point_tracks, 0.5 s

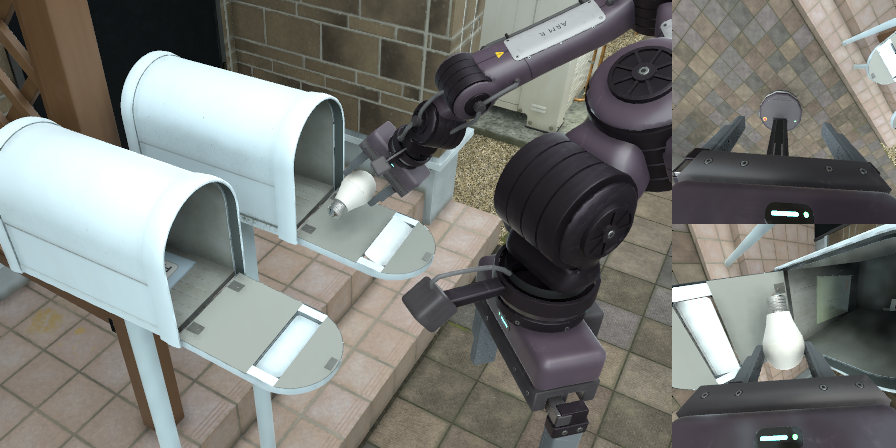R 47 -69 1191, -51 38 77, -63 -77 -4, 57. L 143 148 557, 1 78 62, -22 -61 76, 110. Camera 1835, 0 -78 -63
0: (402.8, 151.3, 1.098)
1: (376.2, 200.5, 1.192)
2: (348.0, 166.0, 1.190)
10: (538.0, 299.9, 0.482)
11: (480.9, 345.6, 0.607)
12: (548.3, 476.9, 0.508)

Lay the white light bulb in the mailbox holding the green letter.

0: (403.8, 148.6, 1.104)
1: (377.2, 197.3, 1.198)
2: (350.1, 164.1, 1.196)
10: (537.0, 301.2, 0.482)
11: (479.9, 346.5, 0.606)
12: (547.2, 478.2, 0.507)
